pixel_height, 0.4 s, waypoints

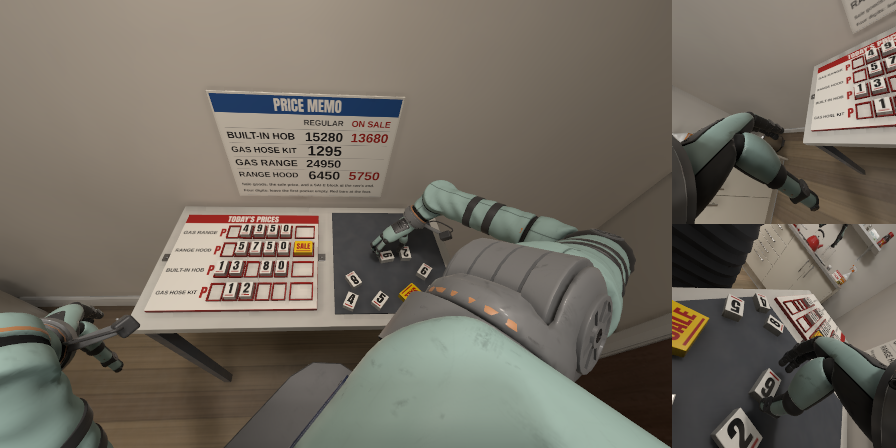R 176 585 408, 0 100 -1, -97 -1 -23, 48, tips 13 9 104, 18 69 105, 3 70 105. L -328 413 114, 0 100 0, 73 0 -69, 81, tips 13 10 103, 18 -89 104, 3 -90 105. Base. Head -47 47. Camera 631, 4 76 65, 100 -5 0

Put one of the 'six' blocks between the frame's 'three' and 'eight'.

R386254030501501500501t500501500i500499500m500499500 L103339218 B500500500
